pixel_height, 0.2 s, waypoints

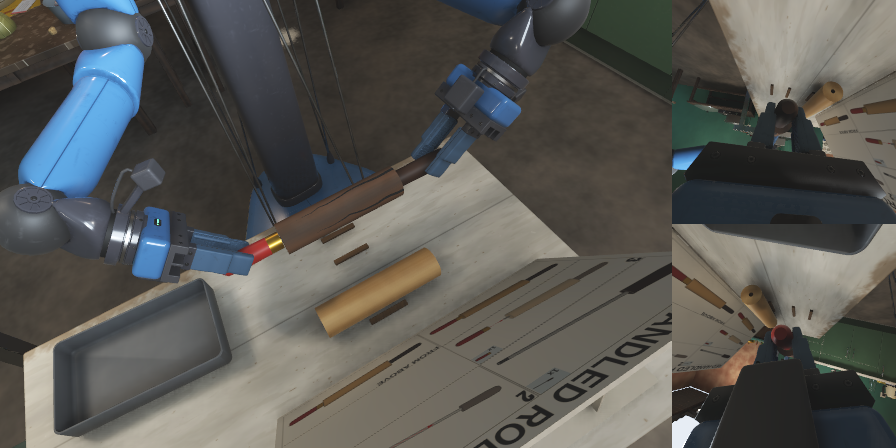R -192 434 247, 76 64 8, -43 40 81, 25. L 72 433 383, -64 69 -34, 47 0 -88, 25. Base. Camera 541, -12 83 55, 99 14 0

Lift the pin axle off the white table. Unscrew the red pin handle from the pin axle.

R236250121483500490475 L429152122500500500475 B500500500
